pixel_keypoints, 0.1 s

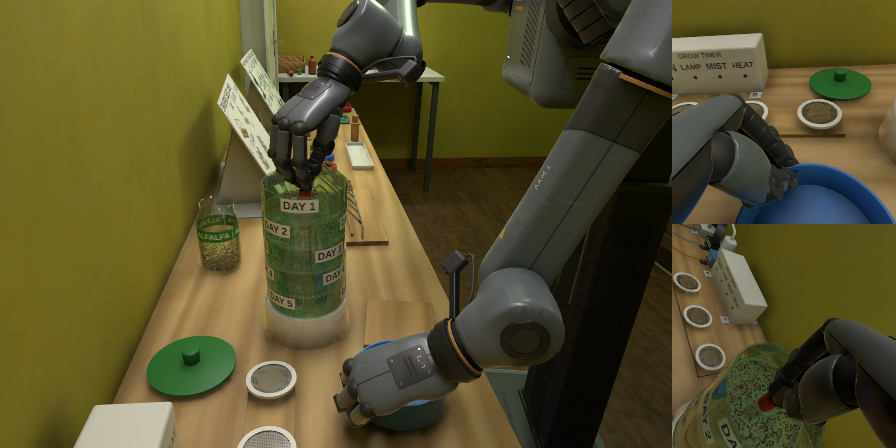R -40 -62 669, -9 90 42, -72 23 -65, 0, tips 15 46 122, 24 52 124, 6 51 124, -13 52 121. L 28 202 587, -25 56 79, 91 -15 39, 0, tips 16 -40 123, 24 -51 125, 6 -51 124, -13 -47 120. Base. Camera 1273, 1 -90 -43

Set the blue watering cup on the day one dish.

R474318509475444513462450509t507534479i498478488m500489494r499501500 L552699499529745501511754498t508463479i498524487m500511493r500504498 B500500500
